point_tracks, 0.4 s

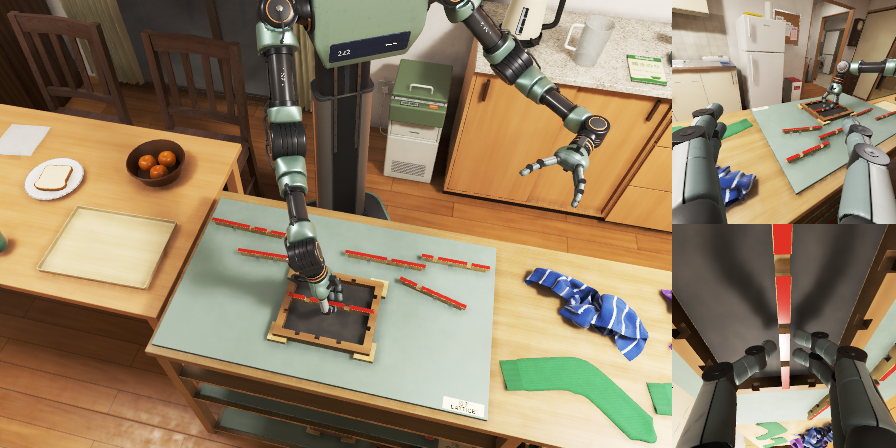R -6 213 1399, 29 59 75, 20 -80 56, 17, tips 0 -17 146, 12 18 147, -12 17 147. L 560 -100 1343, -66 66 -36, -75 -53 39, 126, tips 0 75 145, 12 -74 147, -12 -74 147. Base. Camera 1290, 0 -61 -80
0: (319.3, 278.9, 1.309)
1: (331.6, 307.6, 1.388)
2: (334.3, 295.4, 1.409)
3: (0.000, -0.017, 0.146)
4: (0.012, 0.018, 0.147)
5: (-0.012, 0.017, 0.147)
10: (572.1, 156.4, 1.387)
11: (524.5, 170.8, 1.372)
12: (575.7, 198.9, 1.314)
13: (0.000, 0.075, 0.145)
14: (0.012, -0.074, 0.147)
15: (-0.012, -0.074, 0.147)
base: (0.000, 0.000, 0.000)

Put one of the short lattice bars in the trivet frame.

0: (318.7, 268.4, 1.270)
1: (331.3, 298.6, 1.350)
2: (334.2, 286.0, 1.371)
3: (0.000, -0.017, 0.145)
4: (0.012, 0.017, 0.147)
10: (572.0, 156.2, 1.387)
11: (524.4, 170.7, 1.372)
12: (575.7, 198.7, 1.314)
